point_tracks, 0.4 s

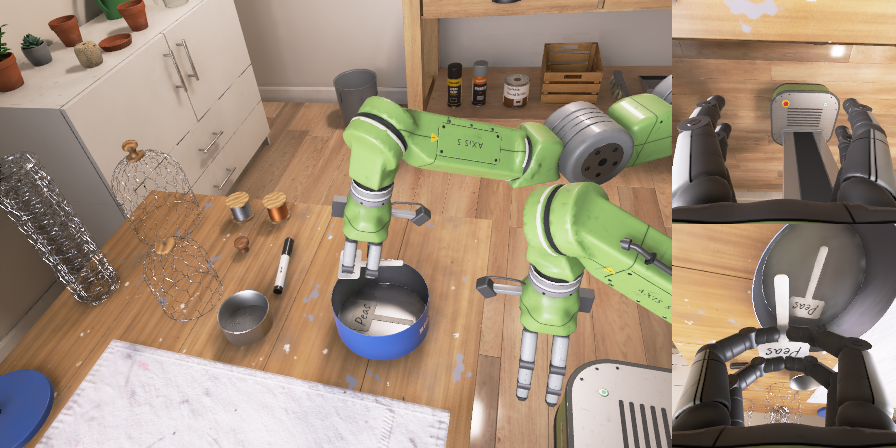R 38 65 784, -7 72 69, -11 69 -72, 5, tips 18 -11 131, 18 10 131, -18 6 129, -18 -6 129. L 292 179 691, 15 73 67, 29 -68 67, 126, tips 18 74 147, 18 -74 147, -18 -74 147, -18 74 147. Camera 672, -15 -73 -67
0: (367.1, 208.5, 0.701)
1: (358.9, 256.6, 0.793)
2: (357.8, 268.1, 0.775)
3: (0.018, -0.011, 0.131)
4: (0.018, 0.010, 0.131)
5: (-0.018, 0.006, 0.129)
6: (-0.018, -0.006, 0.129)
10: (548.8, 294.2, 0.611)
11: (536.9, 306.2, 0.740)
12: (536.1, 392.7, 0.642)
13: (0.018, 0.074, 0.147)
14: (0.018, -0.074, 0.147)
15: (-0.018, -0.074, 0.147)
16: (-0.018, 0.074, 0.147)

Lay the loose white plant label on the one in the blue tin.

0: (374.3, 230.8, 0.669)
1: (366.6, 277.6, 0.762)
2: (363.6, 287.4, 0.748)
3: (0.018, -0.007, 0.129)
4: (0.018, 0.004, 0.128)
5: (-0.018, 0.004, 0.128)
6: (-0.018, -0.004, 0.128)
10: (548.8, 294.4, 0.611)
11: (536.8, 306.4, 0.740)
12: (536.1, 392.9, 0.642)
